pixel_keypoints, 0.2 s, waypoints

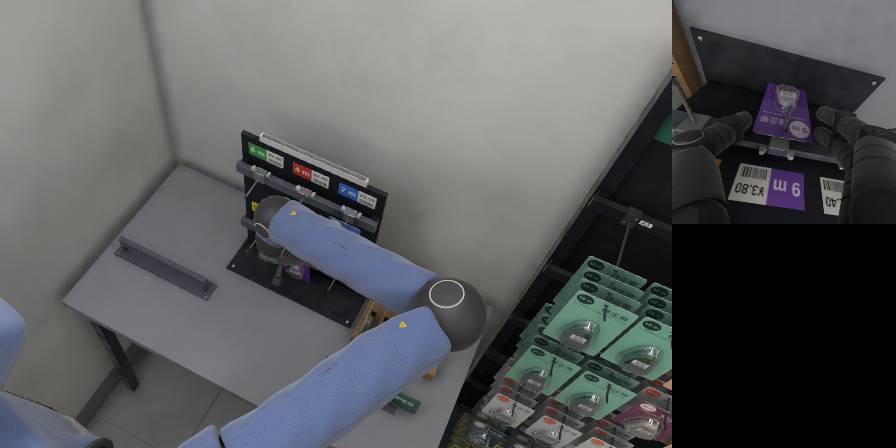R -104 90 1620, 11 21 97, -95 -25 17, 84, tips 0 -54 177, 15 52 178, -15 53 178. Base. Camera 1533, 8 -56 -82

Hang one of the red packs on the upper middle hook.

R449542496478563496436546497t500500500i500500500m500500500 B500500500
